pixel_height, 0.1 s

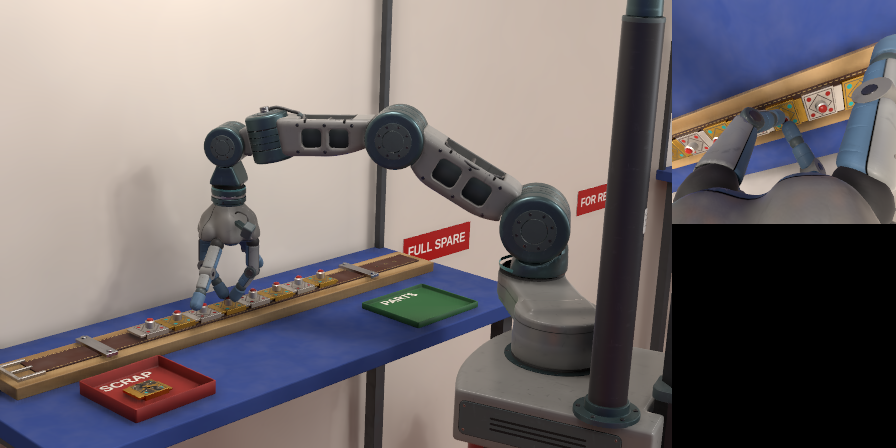R -174 643 1860, 0 100 0, -94 0 35, 1, tips 0 -11 160, 124 0 138, 0 9 157, -124 0 138. Base. Camera 703, 1 27 96, 100 -2 0

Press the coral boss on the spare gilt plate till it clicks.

R229284068500500499499t500502497i500500500m500500501r501500500 B500500500
